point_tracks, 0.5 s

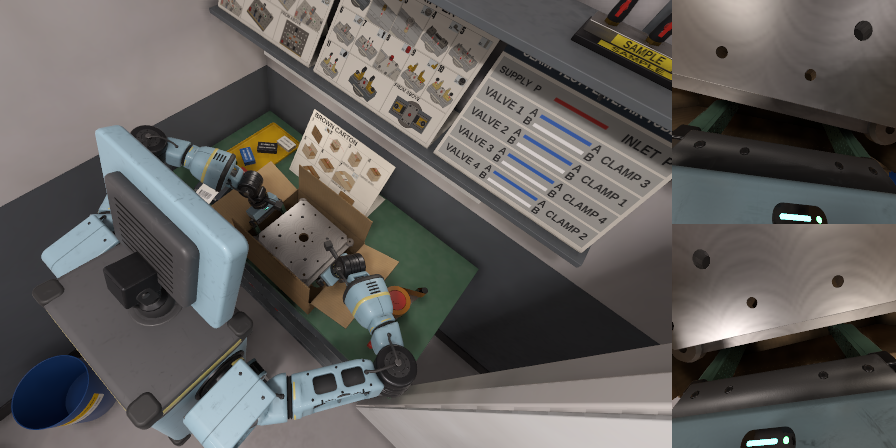R -34 172 1135, -37 22 90, 67 -61 43, 110. L -235 5 1202, 22 65 73, -65 66 -39, 110. Base. Camera 2038, 11 -49 -87
0: (338.3, 268.0, 1.027)
1: (312.6, 283.8, 1.107)
2: (337.6, 259.3, 1.163)
10: (260.1, 202.2, 1.115)
11: (259.9, 236.0, 1.177)
12: (284.9, 213.3, 1.227)
base: (0.000, 0.000, 0.000)

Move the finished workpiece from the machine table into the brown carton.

0: (327.0, 262.5, 1.047)
1: (310.2, 284.4, 1.131)
2: (333.6, 258.4, 1.181)
10: (268.3, 211.9, 1.116)
11: (262.0, 240.6, 1.194)
12: (287.4, 218.6, 1.242)
